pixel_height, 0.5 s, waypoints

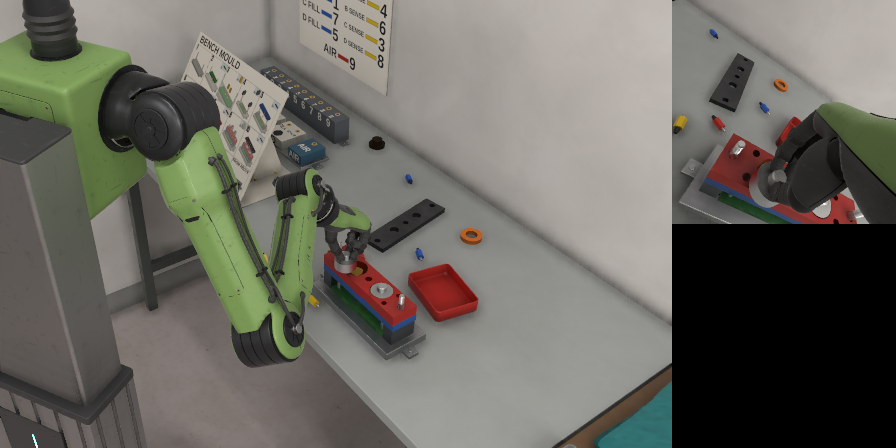R 39 946 1165, 2 100 1, 86 -2 52, 9, tips 14 35 124, 24 60 126, 6 58 125, -10 43 56. Base. Camera 1085, 1 60 80, 100 -2 0

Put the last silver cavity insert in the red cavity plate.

R351252135500503500492t501515495i498490497m500495498r500500500 B500500500
